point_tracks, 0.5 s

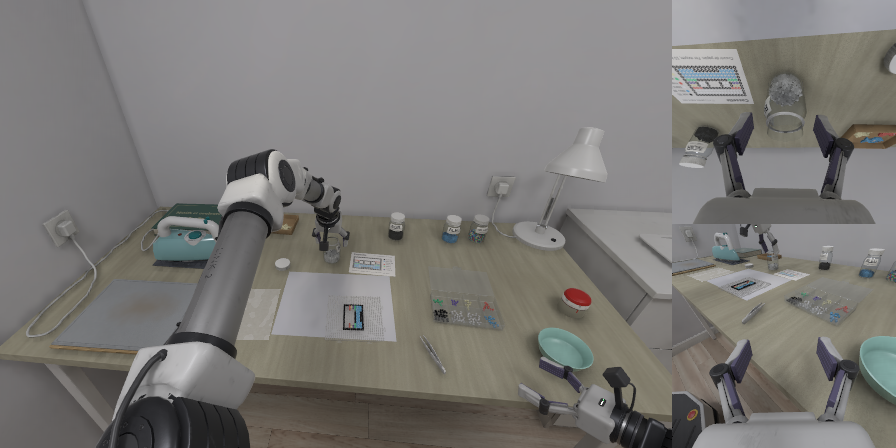R 404 313 635, -59 -21 78, 79 -34 51, 82. L -13 55 1000, 7 58 82, -98 -10 15, 76. Camera 672, 0 -84 -55
0: (606.4, 415.9, 0.541)
1: (519.9, 390.4, 0.609)
2: (543.0, 361.2, 0.661)
10: (327.6, 218.2, 0.902)
11: (316.3, 238.5, 1.007)
12: (345.6, 241.6, 0.992)

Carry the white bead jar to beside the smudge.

0: (606.2, 416.0, 0.541)
1: (519.7, 390.5, 0.609)
2: (542.8, 361.3, 0.661)
10: (328.3, 222.9, 0.920)
11: (317.2, 242.3, 1.025)
12: (345.9, 245.3, 1.011)
